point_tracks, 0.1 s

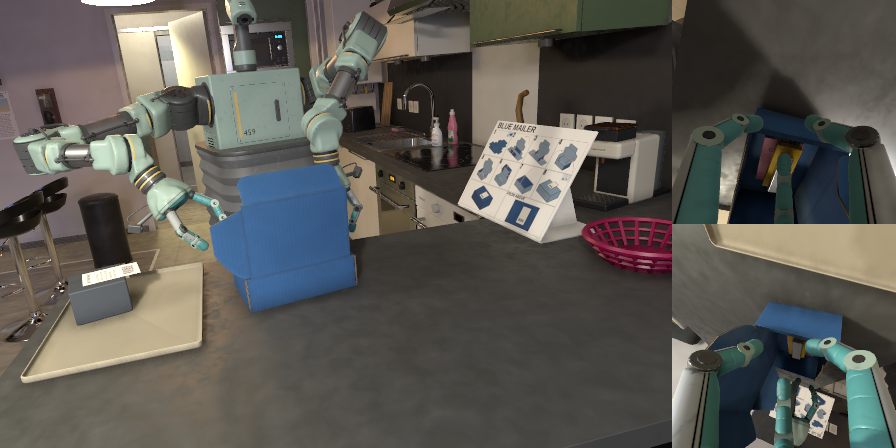R -267 29 990, 68 72 14, 10 -28 96, 55, tips 0 -35 147, 31 18 147, -31 18 146. L 2 7 1132, 15 95 26, 93 -4 -36, 55, tips 0 36 147, 31 -18 146, -31 -18 147. Base. Camera 451, -9 -95 -30
0: (165.8, 195.3, 0.973)
1: (201.0, 242.7, 0.955)
2: (213.7, 231.7, 1.026)
3: (0.000, -0.035, 0.147)
4: (0.031, 0.018, 0.147)
5: (-0.031, 0.018, 0.146)
10: (328.4, 176.9, 1.100)
11: (350.7, 225.3, 1.118)
12: (321.5, 226.6, 1.145)
13: (0.000, 0.036, 0.147)
14: (0.031, -0.018, 0.146)
15: (-0.031, -0.018, 0.147)
base: (0.000, 0.000, 0.000)

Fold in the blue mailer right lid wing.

0: (149.4, 208.1, 0.956)
1: (196.1, 242.8, 0.930)
2: (206.8, 234.1, 1.004)
5: (-0.031, 0.017, 0.146)
10: (327.8, 191.5, 1.106)
11: (351.8, 238.1, 1.128)
12: (322.7, 239.7, 1.156)
15: (-0.031, -0.017, 0.147)
